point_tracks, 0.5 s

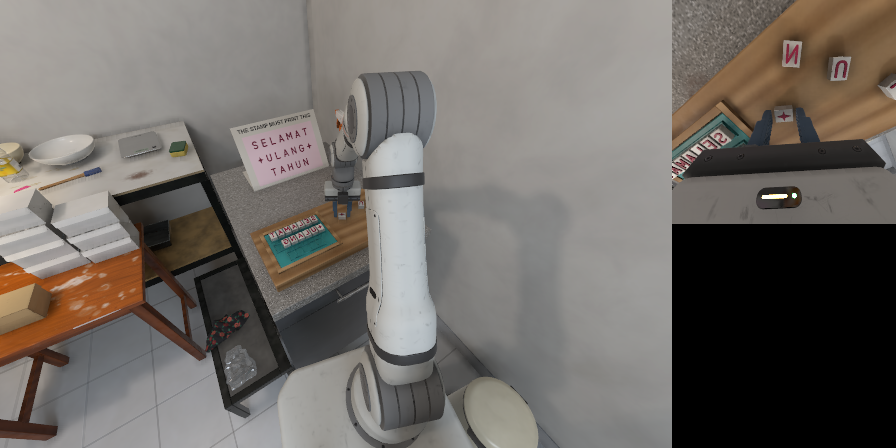R 21 -38 839, 0 69 72, 100 -2 1, 34. Base. Head -17 46. Camera 637, 0 -69 -72
0: (341.5, 183.7, 0.753)
1: (333.2, 212.1, 0.839)
2: (348.8, 211.8, 0.840)
base: (0.000, 0.000, 0.000)
head: (-0.299, 0.802)

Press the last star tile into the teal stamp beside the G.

0: (341.5, 184.7, 0.756)
1: (338.1, 212.7, 0.842)
2: (343.9, 212.6, 0.842)
